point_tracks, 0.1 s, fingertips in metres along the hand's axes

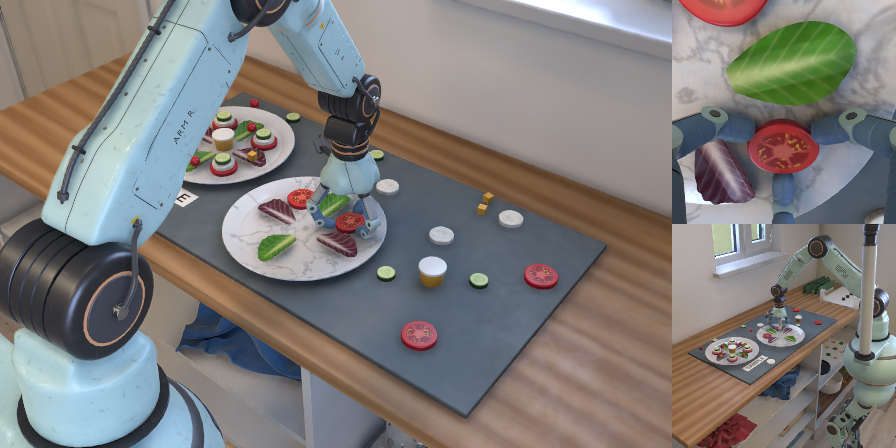R 24 2 1291, 2 78 63, 100 -6 5, 46, tips 0 -32 135, 27 15 133, -26 14 133. Base. Camera 829, -2 -78 -63
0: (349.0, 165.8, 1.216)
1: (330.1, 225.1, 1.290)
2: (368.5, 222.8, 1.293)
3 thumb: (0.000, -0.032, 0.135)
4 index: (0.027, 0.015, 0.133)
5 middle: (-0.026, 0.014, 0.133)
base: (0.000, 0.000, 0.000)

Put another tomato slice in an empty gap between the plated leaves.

0: (348.8, 164.7, 1.215)
1: (330.4, 224.2, 1.288)
2: (368.3, 221.8, 1.291)
3 thumb: (0.000, -0.033, 0.135)
4 index: (0.026, 0.015, 0.133)
5 middle: (-0.026, 0.014, 0.134)
